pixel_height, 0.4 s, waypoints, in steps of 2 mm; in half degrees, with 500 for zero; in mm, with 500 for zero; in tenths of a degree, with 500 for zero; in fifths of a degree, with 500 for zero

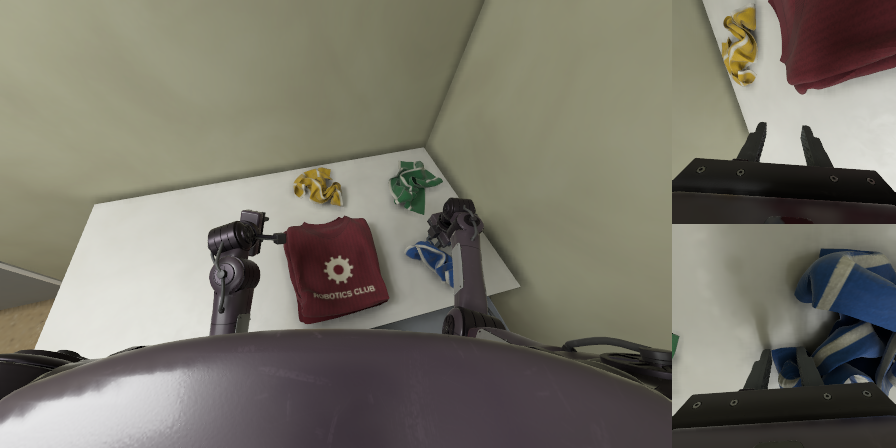R 360 742 389, 0 100 -1, 26 0 -97, 33. L -218 571 349, 0 78 62, -17 61 -77, 45. Base. Head 0 57. Camera 1557, 0 84 54, 100 0 0

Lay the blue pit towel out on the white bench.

R432242406500500500491 L262227493 B500500500
